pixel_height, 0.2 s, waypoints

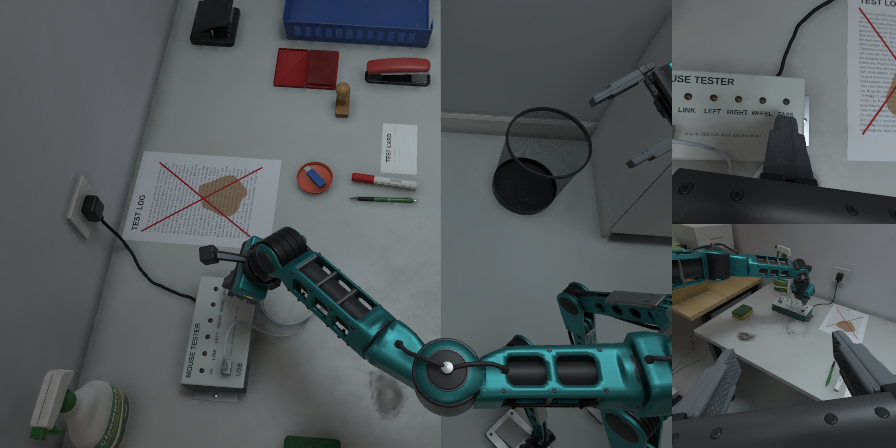R 412 721 514, -87 32 -38, -46 -25 85, 94. L -176 999 381, -49 87 10, 20 0 98, 0. Camera 1096, 0 89 45, 100 -1 0

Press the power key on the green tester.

R617128375 L234289070501500504500
